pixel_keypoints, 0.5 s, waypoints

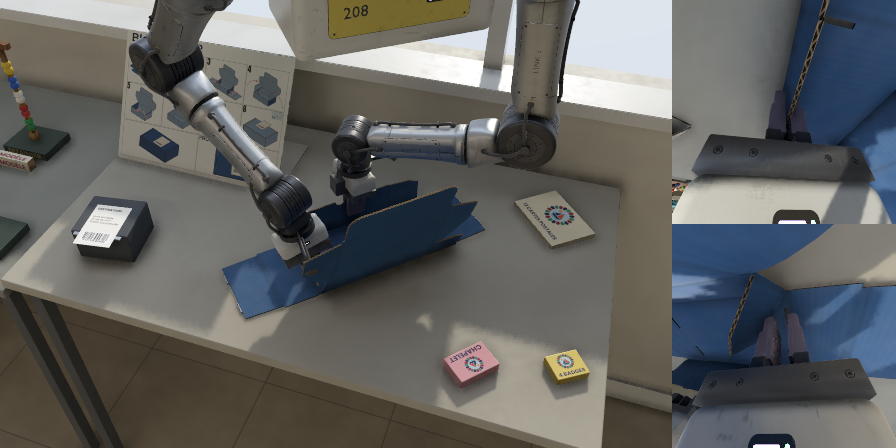R -44 86 1303, 27 72 64, -87 47 -17, 13. L 39 -38 1422, 2 72 69, 43 62 -66, 3. Base. Camera 1778, -2 -73 -69

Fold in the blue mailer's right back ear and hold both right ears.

R477506502506566508459592489 L517405500519476501516469498 B500500500
